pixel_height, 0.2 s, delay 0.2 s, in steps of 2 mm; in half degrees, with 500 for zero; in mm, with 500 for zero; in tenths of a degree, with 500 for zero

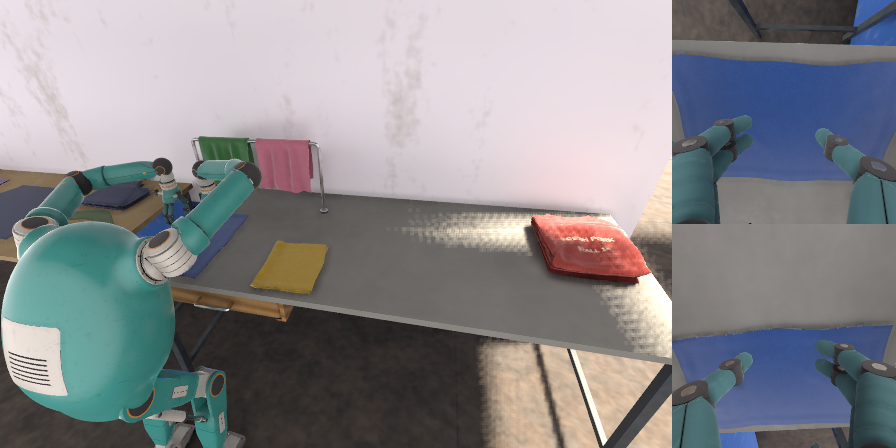R -530 764 1205, 0 100 0, -27 0 -96, 69, tips 0 -44 145, 12 42 146, -12 43 147. L -706 766 1256, -1 100 0, 27 0 96, 69, tips 0 44 145, 12 -43 147, -12 -43 147. Base. Camera 1683, -3 55 83, 100 6 0

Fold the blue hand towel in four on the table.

R217221459500500500501t500500500i500500500m500500500 L179217459500500500501t500500500i500500500m500500500 B500531500
